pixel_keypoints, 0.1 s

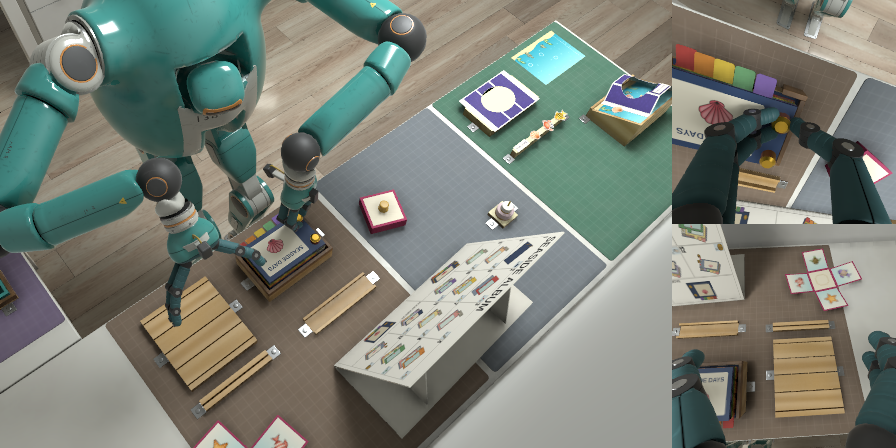R -208 122 1094, 34 83 44, -76 52 -38, 126, tips 0 -93 133, 12 92 135, -12 91 135. L -81 -17 1317, -7 49 87, 57 -70 44, 10, tips 0 14 145, 12 -13 145, -12 -14 145. Base. Camera 2016, 6 -49 -87

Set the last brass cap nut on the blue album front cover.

R355518500i500500500m500500500 L463442500467478501458495499t500502500i500499500m500499500 B500500500
